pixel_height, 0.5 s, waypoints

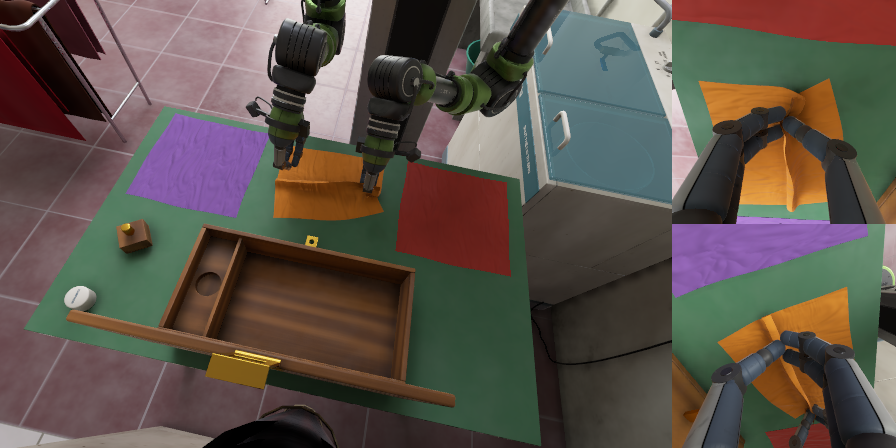R -58 590 466, 0 100 0, 37 0 93, 0, tips 0 -7 145, 12 5 145, -12 5 145. L 120 621 441, 0 100 0, -21 0 -98, 0, tips 0 7 145, 12 -7 145, -12 -6 145. Base. Camera 651, 7 88 47, 100 -8 0

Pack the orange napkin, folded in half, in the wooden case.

R288161061500500500569t500464501i500537502m500538502 L367182031500500500571t500537501i500463501m500463502 B500500500
